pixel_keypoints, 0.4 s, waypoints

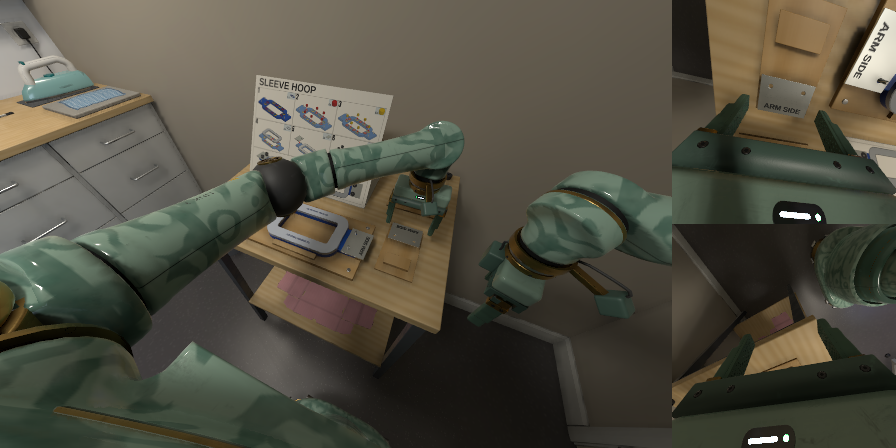R 265 129 397, 0 67 75, -64 57 -51, 88. L 183 -1 556, 0 66 75, -91 -30 27, 92. Base. Head 23 48. Camera 472, 0 -66 -75

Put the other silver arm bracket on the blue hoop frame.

L581459547547501539590521540 B500500500
